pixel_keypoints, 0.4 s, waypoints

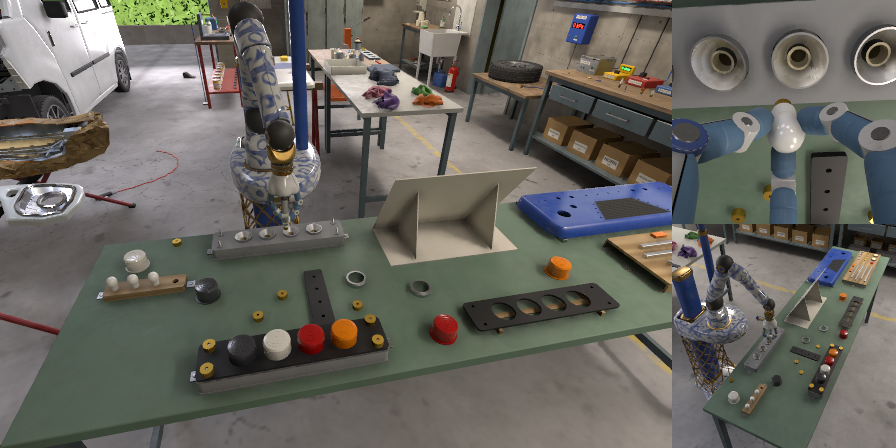R -148 -18 1053, -2 83 56, 93 22 -29, 18, tips 0 -16 146, 15 9 146, -15 8 146. Base. Camera 700, 1 -82 -57

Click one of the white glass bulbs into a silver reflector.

R473427537470479533478480538t500519490i476485484m525487483
